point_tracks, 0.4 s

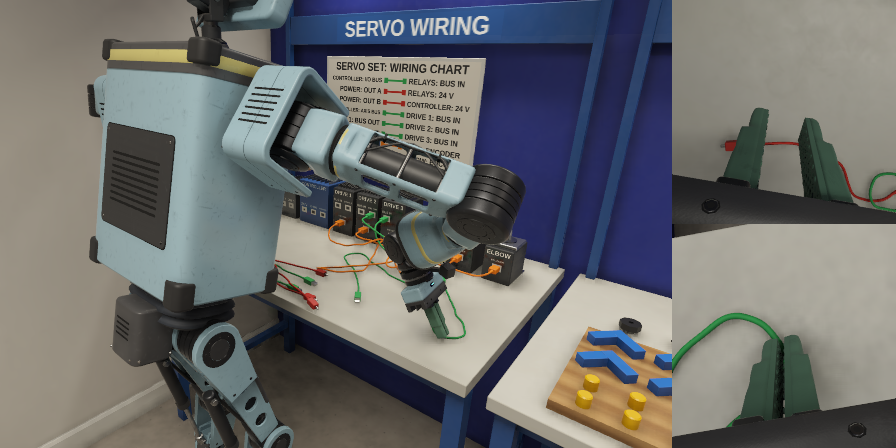R 230 234 983, 39 92 3, -57 27 -77, 4. L -334 -188 1517, 20 83 51, 67 26 -69, 25. Base. Camera 566, 2 -94 -34
0: (419.3, 279.8, 0.979)
1: (442.7, 327.7, 0.992)
2: (438.5, 332.6, 0.974)
10: (223.9, 133.7, 1.455)
11: (239.2, 168.3, 1.501)
12: (232.3, 165.9, 1.532)
base: (0.000, 0.000, 0.000)

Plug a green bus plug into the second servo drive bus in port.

0: (419.9, 278.1, 0.969)
1: (443.3, 326.9, 0.980)
2: (439.7, 331.1, 0.965)
